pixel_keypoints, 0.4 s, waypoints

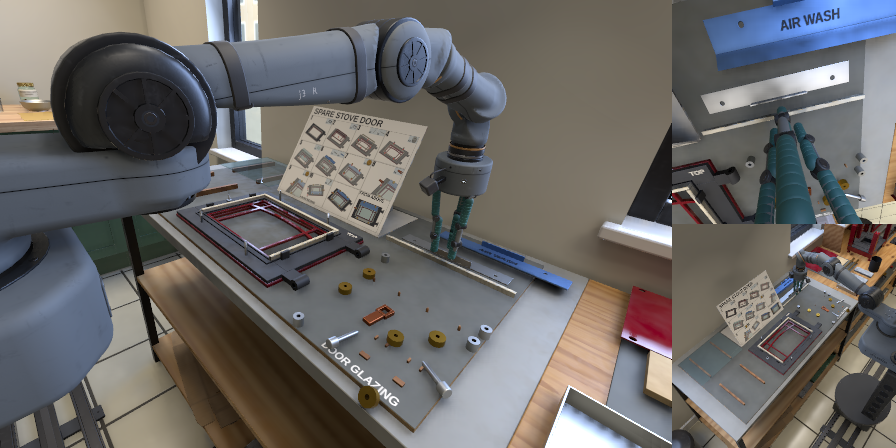R 238 49 705, -1 88 48, 97 13 -21, 31. Base. Camera 385, 7 -90 -43

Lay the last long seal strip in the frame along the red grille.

R616476519 B500500500
